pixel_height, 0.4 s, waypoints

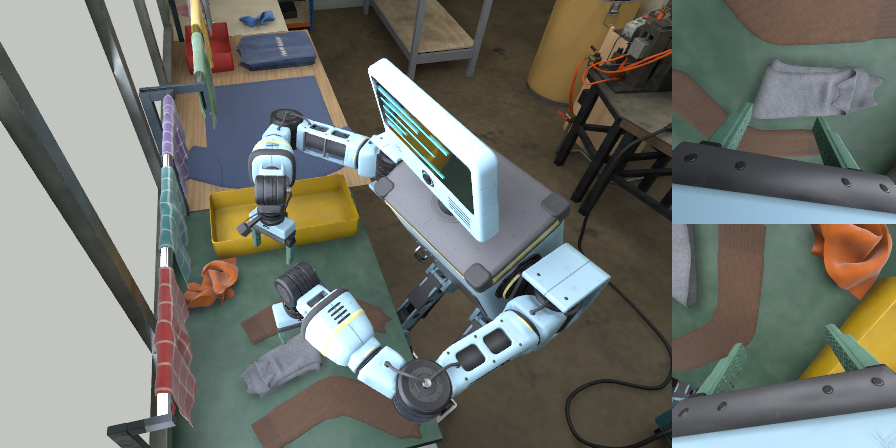R -151 941 738, -5 100 -8, -84 0 54, 98. L -66 972 514, 0 100 0, -95 0 -31, 76. Base. Camera 1086, 1 75 66, 100 -2 0

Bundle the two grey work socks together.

R272250145 L303333107500499500497 B500500500
